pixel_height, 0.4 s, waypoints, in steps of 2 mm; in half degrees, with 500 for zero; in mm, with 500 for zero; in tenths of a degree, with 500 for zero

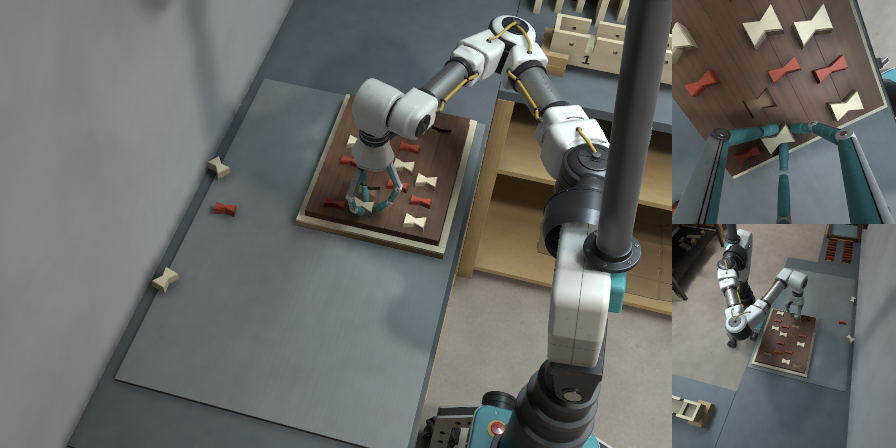R 101 1390 1185, 0 100 0, 28 1 -96, 23, tips 0 -16 199, 15 9 199, -17 10 199. Base. Camera 2259, 2 78 63, 100 -2 0

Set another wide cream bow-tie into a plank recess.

R368203436500500500480t500510498i490494497m510495498 B500500500
